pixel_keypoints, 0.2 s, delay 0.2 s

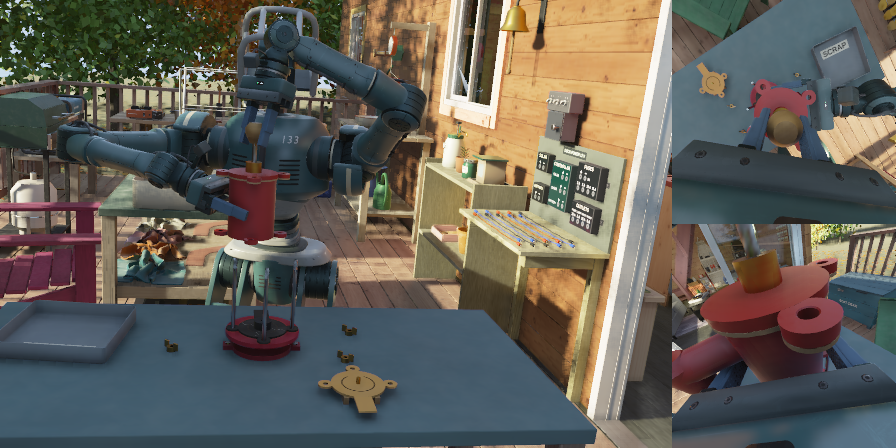R -170 -30 1343, 90 39 -18, -27 20 -94, 94. L -161 -167 1309, -25 97 -2, -80 -20 57, 38. Base. Camera 587, 7 -97 -24

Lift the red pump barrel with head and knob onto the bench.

R349435539408460535387474545 L415281541396364532404366549 B500500500
